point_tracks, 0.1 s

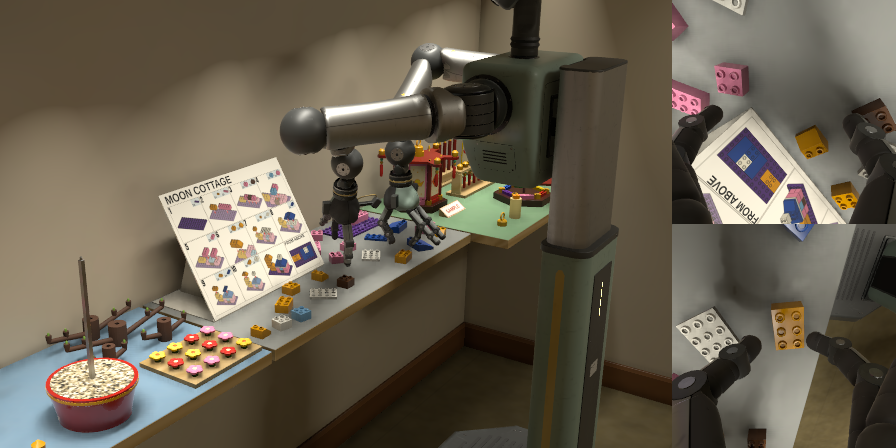R 172 39 2287, 4 95 30, 91 8 -40, 37, tips 0 -29 145, 23 102 130, 0 27 146, -23 102 130. L 13 56 2196, -6 86 51, 26 51 -82, 102, tips 0 60 145, 23 -103 129, 0 -59 147, -23 -103 129. Base. Camera 1603, 0 -95 -32
0: (400.1, 193.6, 2.250)
1: (390.7, 237.1, 2.298)
2: (411.5, 239.1, 2.275)
3: (0.000, -0.029, 0.145)
4: (0.023, 0.102, 0.130)
5: (0.000, 0.027, 0.146)
6: (-0.023, 0.102, 0.130)
10: (343.1, 203.7, 2.135)
11: (346.8, 258.7, 2.146)
12: (333.8, 232.7, 2.246)
13: (0.000, 0.060, 0.145)
14: (0.023, -0.103, 0.129)
15: (0.000, -0.059, 0.147)
16: (-0.023, -0.103, 0.129)
base: (0.000, 0.000, 0.000)

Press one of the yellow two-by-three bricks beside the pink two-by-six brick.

0: (400.3, 194.8, 2.250)
1: (391.0, 238.2, 2.298)
2: (411.8, 240.2, 2.275)
4: (0.023, 0.102, 0.129)
5: (0.000, 0.026, 0.146)
6: (-0.023, 0.103, 0.129)
